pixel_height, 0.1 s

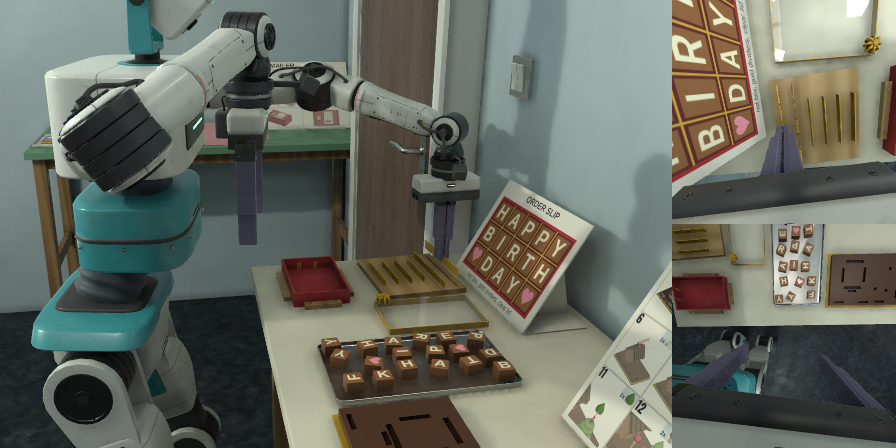R -118 318 935, 0 100 0, 5 0 -100, 128. L 227 512 1311, 0 100 0, -96 0 -26, 1. Base. Camera 562, 0 33 95, 100 -2 0

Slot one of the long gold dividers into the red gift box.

R250218245 L431247061500500500502 B500500500
